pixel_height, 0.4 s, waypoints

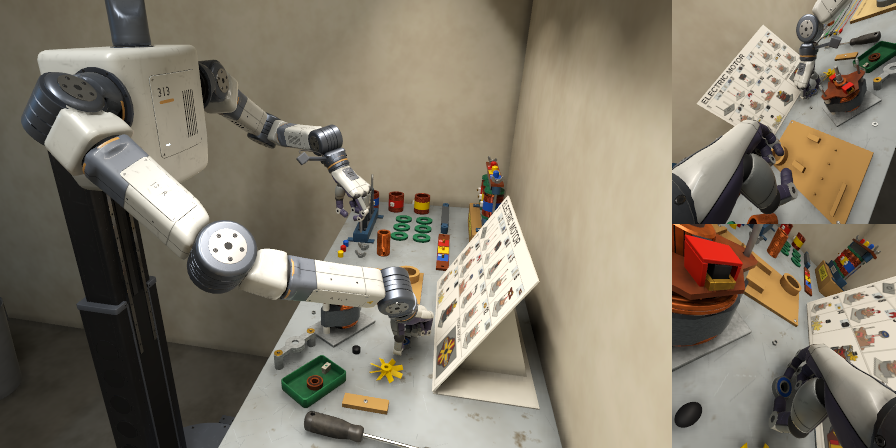R 147 647 827, 4 100 -4, 48 1 88, 16, tips 17 24 107, 18 65 108, 7 44 64, -10 41 57, -21 40 52. L 35 466 1120, 0 100 0, -73 0 69, 10, tips 17 -29 106, 17 -65 108, 6 -44 74, -10 -40 66, -22 -39 59. Base. Camera 644, 0 39 92, 100 1 0

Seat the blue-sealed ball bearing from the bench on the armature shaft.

R402324049500509500485t499505497i501489495m500501498r499502499l500501499 L350219178500500500501t500499500i500500500m500500500l500500500 B500500500
